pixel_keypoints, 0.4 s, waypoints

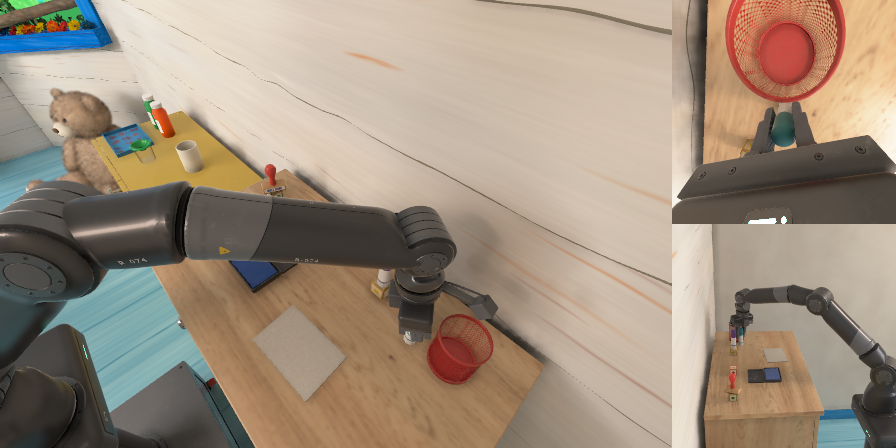R 145 182 535, 17 71 68, -28 69 -66, 24. Camera 569, -1 -69 -73

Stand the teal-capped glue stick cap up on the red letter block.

R581520368580579394581610393
